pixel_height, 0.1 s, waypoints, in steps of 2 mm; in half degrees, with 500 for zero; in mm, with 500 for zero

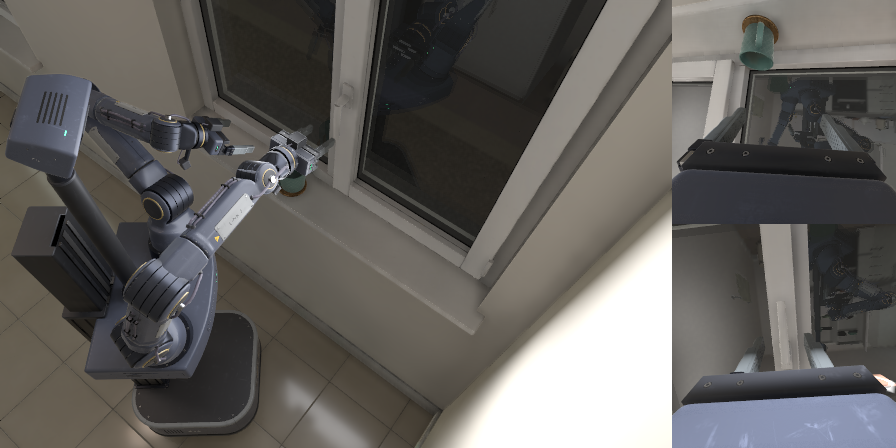R 1 915 827, 58 26 77, -80 0 60, 56. L -225 1057 950, 66 55 52, -62 1 78, 109. Camera 2298, 4 84 53, 100 -5 0

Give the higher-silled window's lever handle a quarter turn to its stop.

R318135693500500501500 L236134622500501500500
